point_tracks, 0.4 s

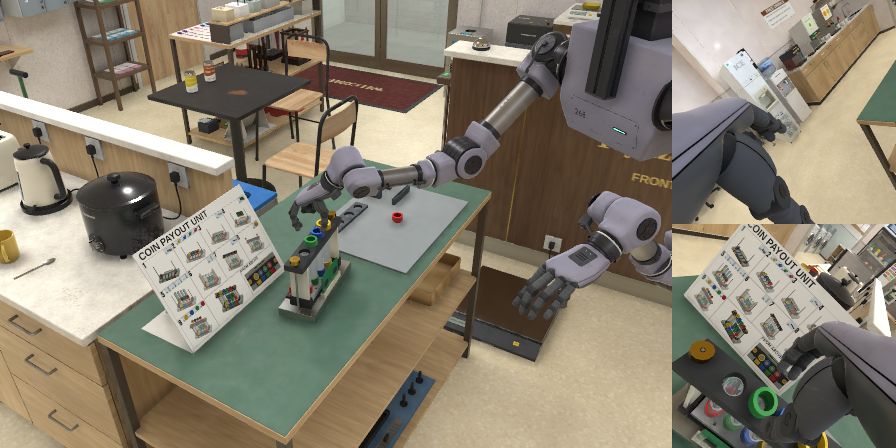R -69 7 1626, 2 85 53, -96 -13 25, 52, tips 15 13 124, 24 80 125, 5 80 126, -11 40 66, -27 38 59. L 394 152 1142, -30 86 42, 85 4 52, 96, tips 15 12 123, 26 -105 124, 5 -106 125, -16 -106 122, -40 -102 103. Base. Camera 1116, -3 -84 -53
0: (307.4, 186.8, 1.562)
1: (322.1, 227.4, 1.617)
2: (296.9, 223.9, 1.635)
3: (0.015, 0.013, 0.124)
4: (0.024, 0.080, 0.125)
5: (0.005, 0.080, 0.126)
6: (-0.011, 0.040, 0.066)
7: (-0.027, 0.038, 0.059)
10: (570.7, 249.6, 1.092)
11: (561.8, 301.9, 1.172)
12: (520.7, 303.5, 1.112)
13: (0.015, 0.012, 0.123)
14: (0.026, -0.105, 0.124)
15: (0.005, -0.106, 0.125)
16: (-0.016, -0.106, 0.122)
17: (-0.040, -0.102, 0.103)
base: (0.000, 0.000, 0.000)

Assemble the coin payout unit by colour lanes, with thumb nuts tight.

0: (307.1, 186.2, 1.560)
1: (321.7, 227.2, 1.613)
2: (297.3, 222.6, 1.637)
5: (0.005, 0.080, 0.125)
10: (570.6, 249.6, 1.093)
11: (561.7, 301.8, 1.173)
12: (520.6, 303.4, 1.112)
